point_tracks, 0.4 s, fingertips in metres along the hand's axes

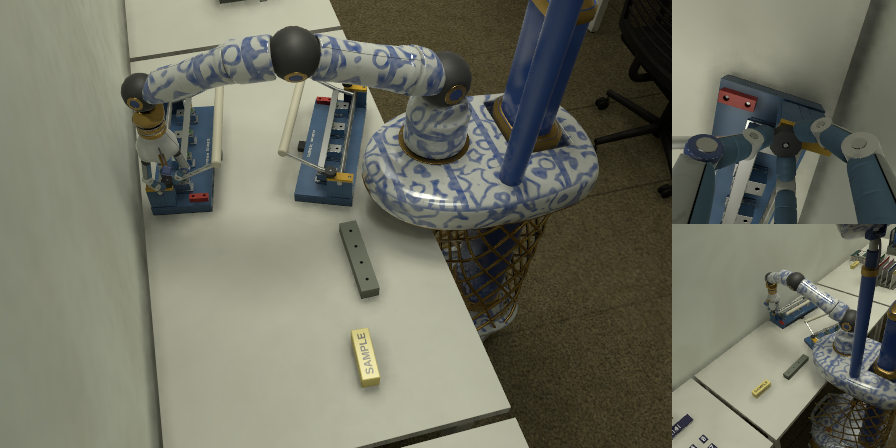R -382 -103 1423, -1 61 79, -99 -9 6, 20, tips 0 -18 146, 19 7 147, -13 10 146. Base. Camera 1158, 0 -62 -78
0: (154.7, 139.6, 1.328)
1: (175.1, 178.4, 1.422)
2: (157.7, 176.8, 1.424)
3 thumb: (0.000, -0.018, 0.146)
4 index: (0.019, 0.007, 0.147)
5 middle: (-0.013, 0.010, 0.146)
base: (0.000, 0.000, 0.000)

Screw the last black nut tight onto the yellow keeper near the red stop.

0: (154.5, 140.4, 1.327)
1: (169.7, 180.7, 1.418)
2: (161.5, 176.2, 1.426)
3 thumb: (0.001, 0.001, 0.136)
4 index: (-0.011, 0.002, 0.130)
5 middle: (0.005, -0.008, 0.132)
